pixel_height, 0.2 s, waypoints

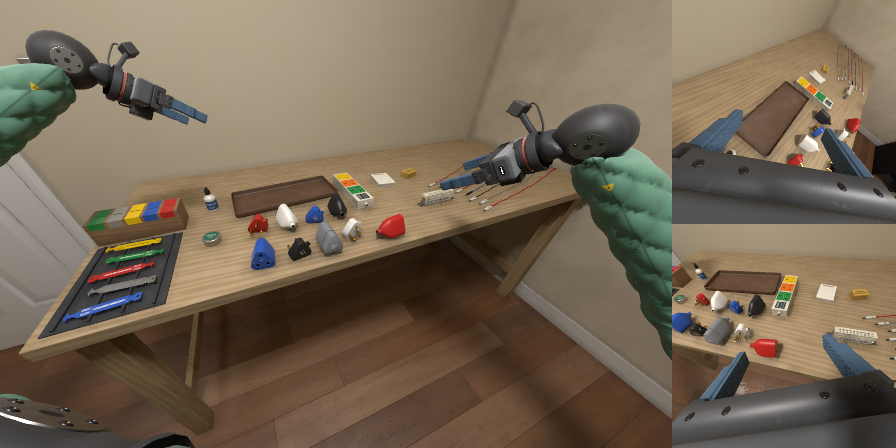R 285 214 488, -50 58 64, 72 -13 68, 103. L -372 120 627, 58 57 58, 77 -16 -62, 110. Camera 430, 0 59 81, 100 0 0

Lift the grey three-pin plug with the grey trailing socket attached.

R437182200483500505496 L191117309500500500500
